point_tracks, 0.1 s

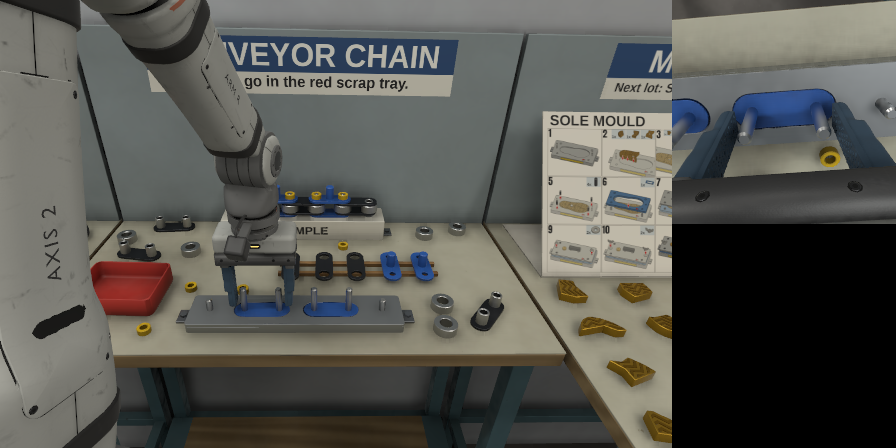R -114 111 634, -2 87 50, -100 0 -4, 73. Camera 457, 2 -87 -50
0: (254.1, 227.8, 0.574)
1: (290.7, 295.2, 0.636)
2: (229.4, 295.5, 0.633)

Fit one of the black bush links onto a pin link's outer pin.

0: (251.9, 210.4, 0.562)
1: (289.5, 280.9, 0.624)
2: (226.9, 281.1, 0.620)
